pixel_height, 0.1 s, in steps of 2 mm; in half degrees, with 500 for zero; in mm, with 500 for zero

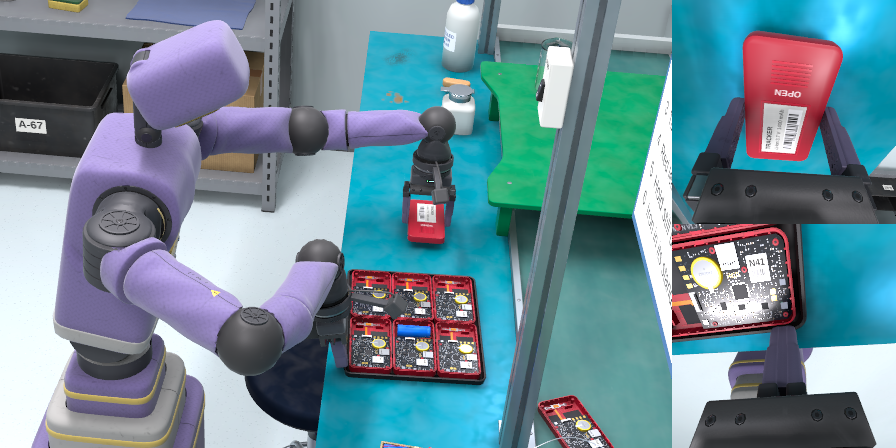R 64 1106 1250, 22 98 -1, -4 0 -100, 0. L 216 1102 1624, 0 100 -7, -100 0 7, 63. Camera 1878, 3 57 82, 100 -5 0

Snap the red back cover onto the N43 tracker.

R339359384500500501500 L426213401500500500490
